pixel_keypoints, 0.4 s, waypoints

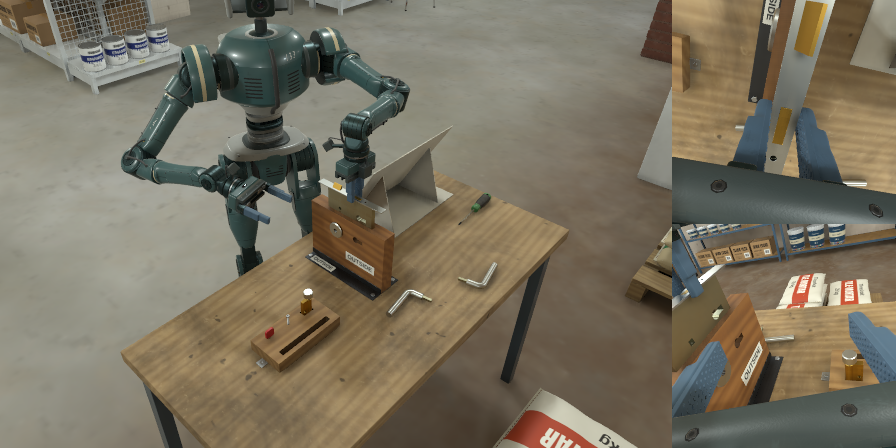R -158 -42 1485, 88 40 -26, -46 53 -71, 102. L 51 -78 1521, -1 80 60, 69 -43 58, 22. Base. Camera 1131, 0 -80 -60

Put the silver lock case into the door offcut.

R404449500452459500428493500 L520412510520466506515470514 B500500500
